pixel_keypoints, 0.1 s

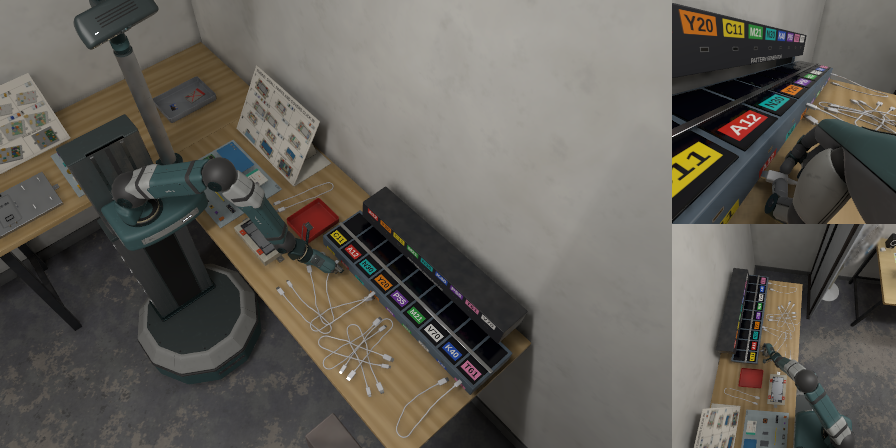R 0 147 1957, 40 17 90, 71 57 -42, 2, tips 18 34 106, 19 57 108, 7 45 65. Base. Camera 1703, -3 -57 -82

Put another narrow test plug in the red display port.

R484557495498561493500563495t500507497i501493496m500500500 B500500500
